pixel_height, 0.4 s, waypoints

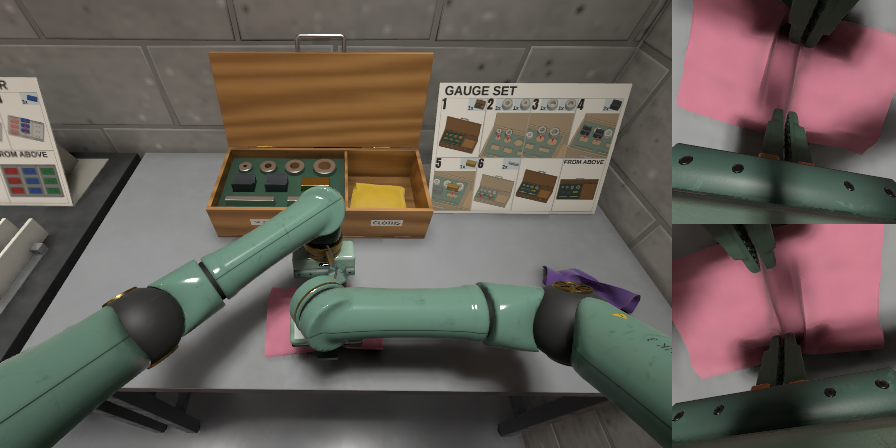R -15 587 219, -1 98 21, 100 0 4, 4. L -21 587 310, 1 98 -20, -100 0 -6, 4. Base. Head 0 50. Camera 603, 0 77 64, 100 0 0

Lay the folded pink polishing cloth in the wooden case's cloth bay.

R326332042500500500501 L324286042499500500501
